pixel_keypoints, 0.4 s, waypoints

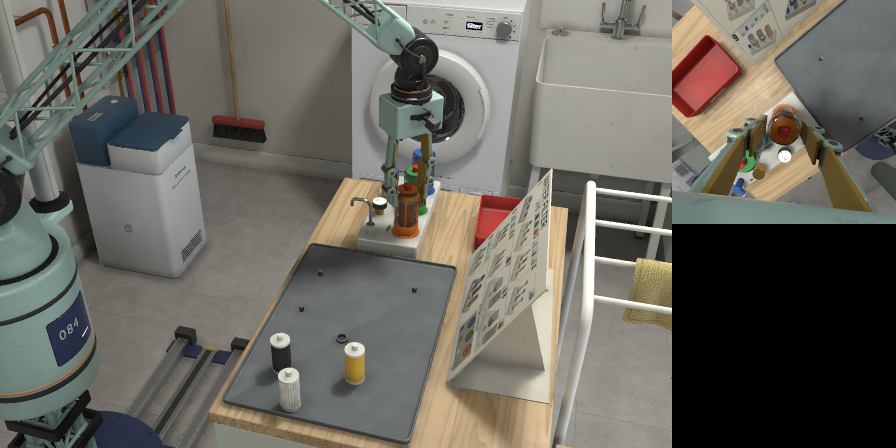R 167 -76 1702, 2 83 55, -89 27 -37, 68. Base. Camera 1035, -2 -83 -55

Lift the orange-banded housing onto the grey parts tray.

R572383500585450491556451510
